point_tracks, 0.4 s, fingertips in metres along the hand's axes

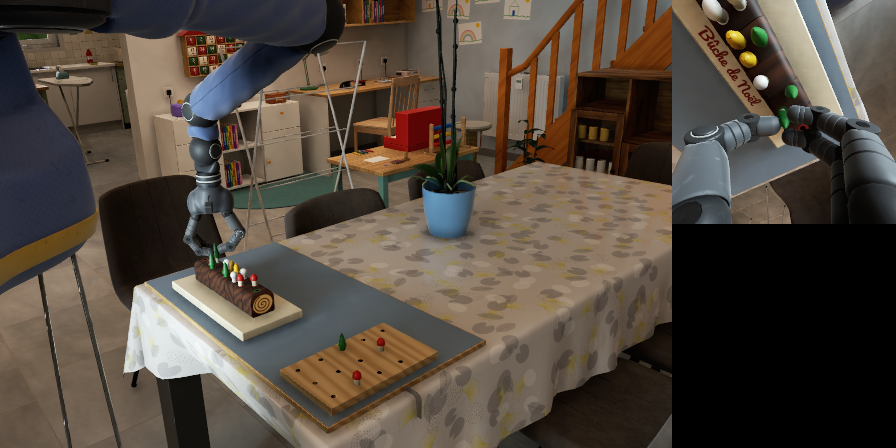R -301 72 1498, 3 94 33, -100 5 -7, 3, tips 0 -15 158, 15 12 161, -15 8 159. Camera 670, -4 -94 -34
0: (210.5, 206.2, 1.458)
1: (219.7, 251.4, 1.499)
2: (210.5, 252.0, 1.497)
3 thumb: (0.000, -0.015, 0.158)
4 index: (0.015, 0.012, 0.161)
5 middle: (-0.015, 0.008, 0.159)

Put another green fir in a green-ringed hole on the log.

0: (211.5, 209.8, 1.462)
1: (220.2, 254.9, 1.502)
2: (212.0, 255.3, 1.501)
3 thumb: (0.000, -0.013, 0.157)
4 index: (0.015, 0.008, 0.159)
